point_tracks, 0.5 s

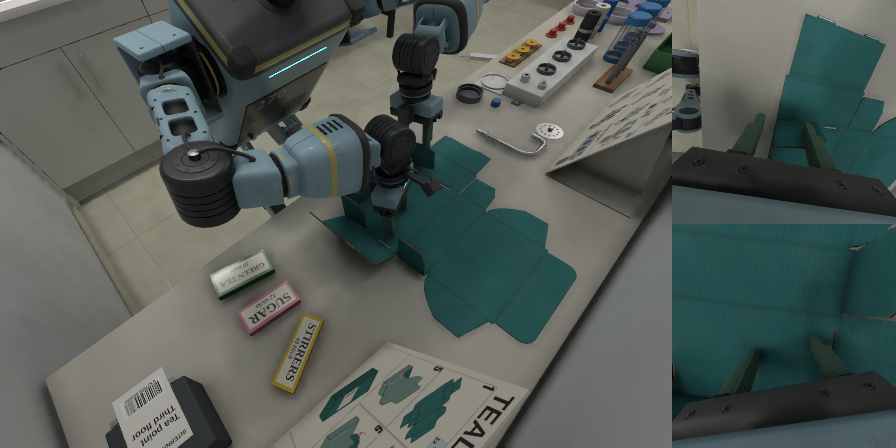R 134 -13 715, 21 63 74, -44 74 -51, 70. L 195 -198 794, 18 67 72, 68 45 -59, 52. Base. Camera 595, -5 -58 -81
0: (391.5, 176.9, 0.626)
1: (402.4, 202.7, 0.738)
2: (388.4, 232.4, 0.692)
10: (414.6, 95.4, 0.708)
11: (426.9, 146.7, 0.773)
12: (402.9, 137.8, 0.815)
base: (0.000, 0.000, 0.000)

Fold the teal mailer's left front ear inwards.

0: (391.4, 181.9, 0.638)
1: (401.7, 206.7, 0.751)
2: (387.9, 236.2, 0.704)
10: (392.0, 107.6, 0.697)
11: (403.4, 156.8, 0.767)
12: (390.5, 152.3, 0.792)
